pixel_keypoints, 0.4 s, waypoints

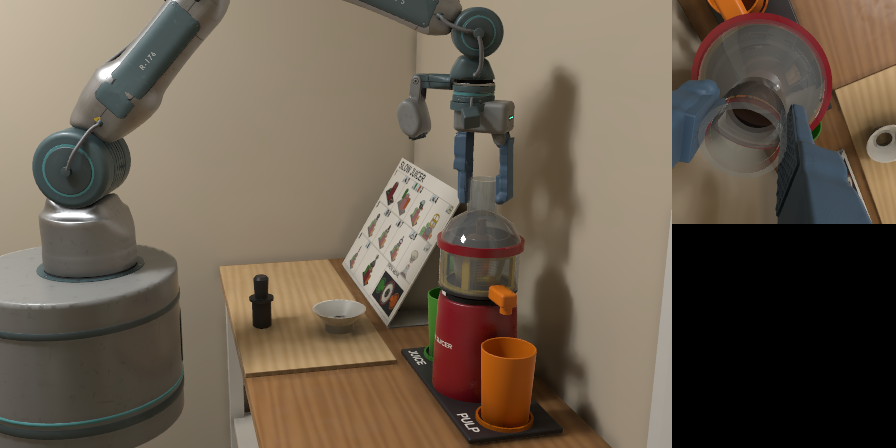R 209 -46 1282, 0 97 26, -88 -13 46, 46. Camera 610, 0 -97 -25

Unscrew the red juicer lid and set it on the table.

R634341502654458498609451502
